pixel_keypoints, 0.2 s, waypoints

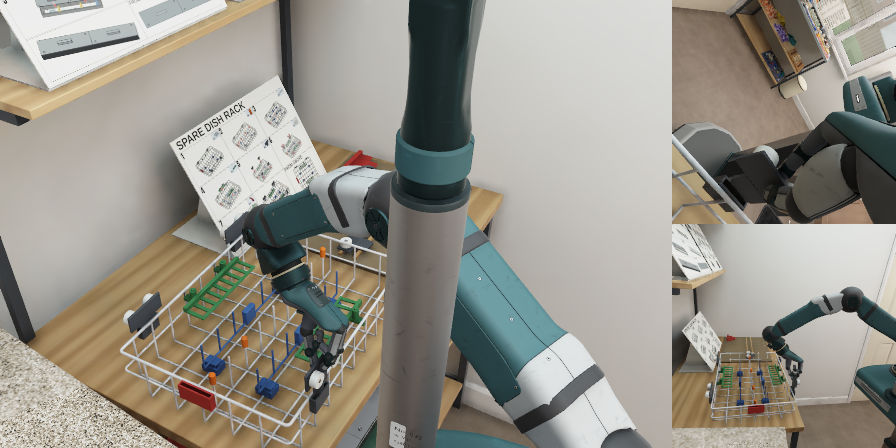R -26 225 1113, -12 94 31, 88 25 -42, 0, tips 16 39 123, 16 54 124, 7 45 63. Base. Camera 998, 0 -81 -58

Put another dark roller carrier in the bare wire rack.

R492609502477706501488712502t501507497i501492497m500500500
